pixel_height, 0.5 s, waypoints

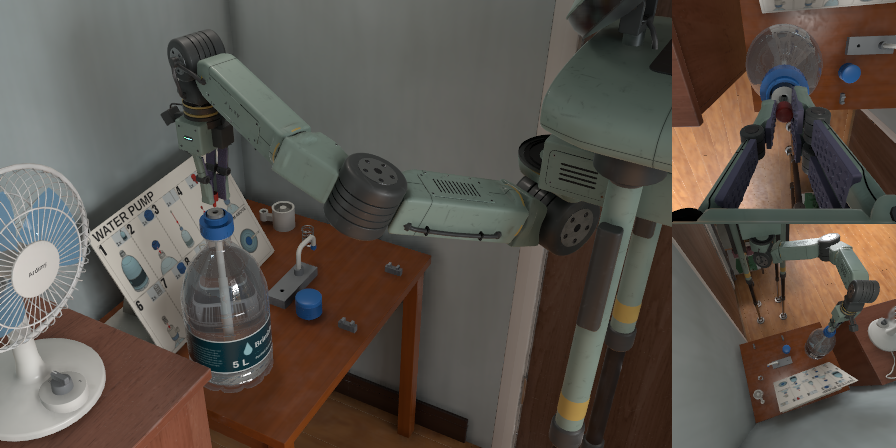R -220 715 1167, 0 100 0, 52 0 85, 14. Base. Camera 1124, -1 56 83, 100 1 0

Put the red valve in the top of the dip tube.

R213201386500500500496
